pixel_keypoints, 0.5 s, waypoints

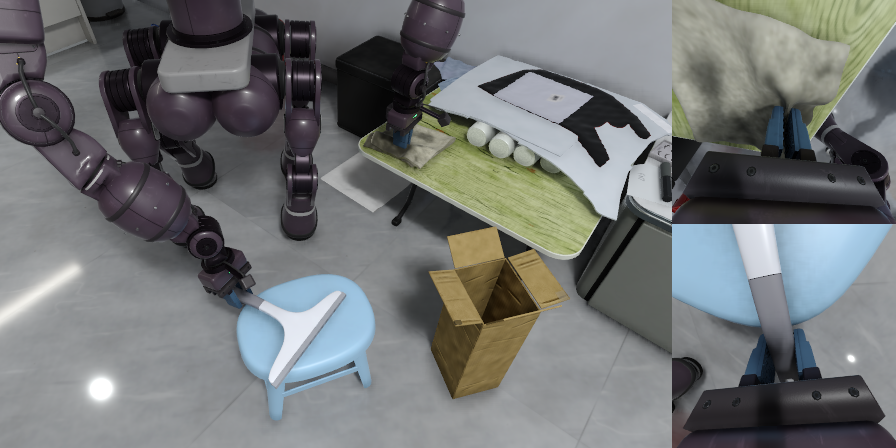R -215 160 1008, 27 77 58, -54 62 -57, 26. L 175 -222 1207, 0 68 73, -59 59 -55, 7. Camera 1053, -1 -69 -72

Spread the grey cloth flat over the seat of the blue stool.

R380547500405601493400611507 L571295475564359479568355475
